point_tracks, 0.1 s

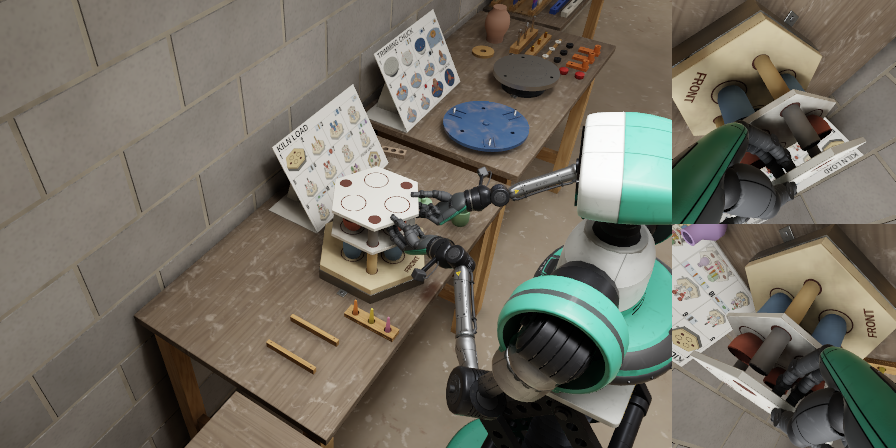R 207 -72 1651, -94 -28 -19, -34 66 67, 6, tips 14 40 123, 24 61 124, 2 61 126, -10 43 56, -22 42 51. L 147 -10 1582, -56 -77 29, 19 -47 -87, 6, tips 15 -42 123, 24 -62 124, 7 -64 124, -10 -43 56, -22 -42 51. Base. Camera 1322, -1 -73 -68
0: (453.3, 209.1, 1.674)
1: (414.8, 192.7, 1.642)
2: (410.7, 199.4, 1.660)
3: (0.014, 0.040, 0.123)
4: (0.024, 0.061, 0.124)
5: (0.002, 0.061, 0.126)
6: (-0.010, 0.043, 0.056)
7: (-0.022, 0.042, 0.051)
10: (421.2, 256.1, 1.547)
11: (394.1, 216.7, 1.571)
12: (391.4, 221.5, 1.593)
13: (0.015, -0.042, 0.123)
14: (0.024, -0.062, 0.124)
15: (0.007, -0.064, 0.124)
16: (-0.010, -0.043, 0.056)
17: (-0.022, -0.042, 0.051)
base: (0.000, 0.000, 0.000)

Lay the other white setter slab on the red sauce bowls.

0: (452.7, 211.8, 1.676)
1: (413.7, 195.8, 1.647)
2: (410.6, 201.1, 1.660)
3: (0.017, 0.071, 0.106)
4: (0.022, 0.049, 0.121)
5: (0.005, 0.040, 0.116)
6: (-0.010, 0.043, 0.057)
7: (-0.021, 0.042, 0.052)
10: (420.9, 257.5, 1.550)
11: (393.2, 219.0, 1.578)
12: (391.1, 222.8, 1.595)
13: (0.015, -0.074, 0.105)
14: (0.022, -0.051, 0.121)
15: (0.005, -0.051, 0.120)
17: (-0.021, -0.041, 0.051)
